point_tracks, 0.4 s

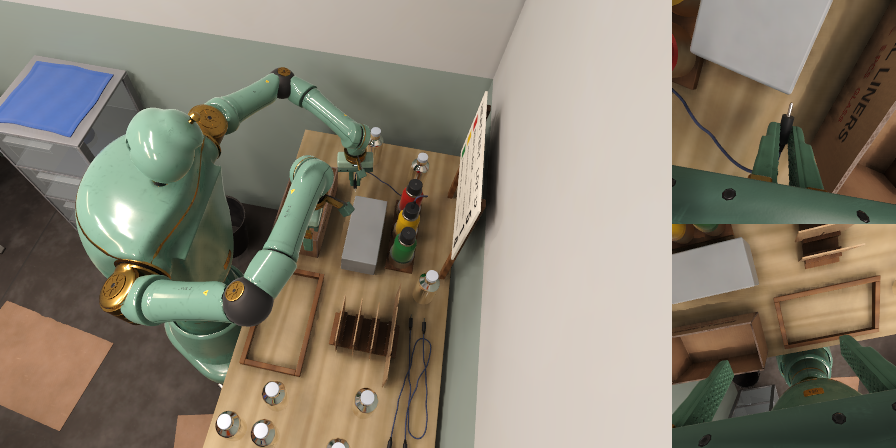R -56 4 1131, -2 50 87, -18 85 -50, 110. L 64 -141 1511, 3 57 82, -100 -1 4, 11. Base. Camera 1355, 2 -50 -87
0: (311.6, 198.3, 1.027)
1: (317.9, 203.1, 1.163)
2: (307.2, 247.6, 1.099)
10: (354.4, 155.7, 1.412)
11: (349.7, 180.5, 1.512)
12: (358.9, 180.6, 1.511)
base: (0.000, 0.000, 0.000)

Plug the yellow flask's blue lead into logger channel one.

0: (311.5, 198.3, 1.027)
1: (317.8, 203.1, 1.163)
2: (307.1, 247.6, 1.099)
10: (353.4, 159.1, 1.405)
11: (350.6, 184.1, 1.503)
12: (356.4, 182.6, 1.506)
